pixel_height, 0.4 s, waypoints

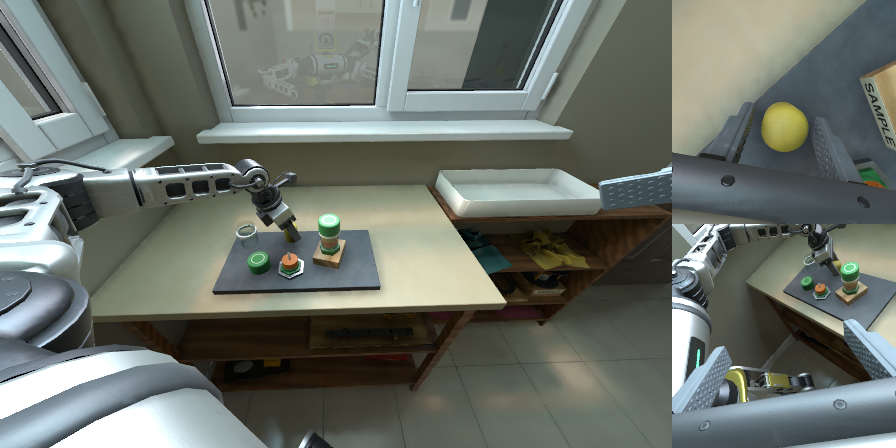R 170 71 89, -74 52 42, 58 19 79, 110. L -130 424 492, 26 94 21, 61 1 -79, 56. Camera 469, 0 63 78, 100 0 0

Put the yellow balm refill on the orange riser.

L290230046500500500479
